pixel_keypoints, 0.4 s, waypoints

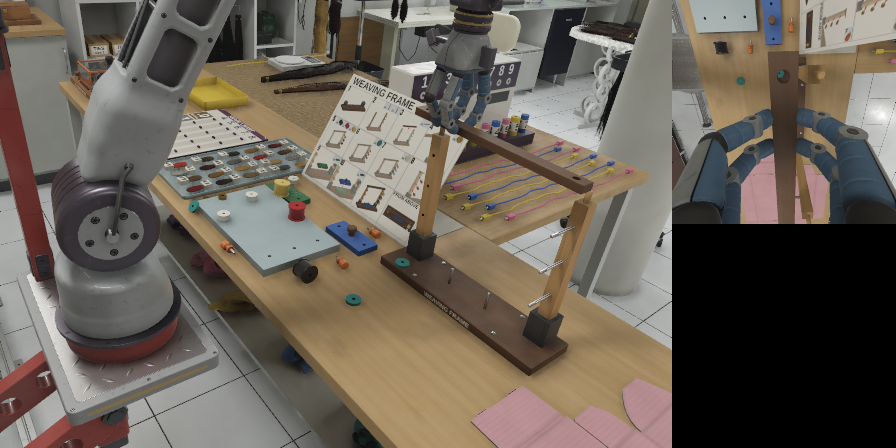R 200 -176 930, -8 85 51, 80 -25 54, 19, tips 19 -16 145, 18 18 146, -18 18 146, -18 -17 145. Base. Camera 648, 8 -86 -51

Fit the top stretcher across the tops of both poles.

R633240509615347512625344503t500536477i500450462m500451463r500548463 B500500500
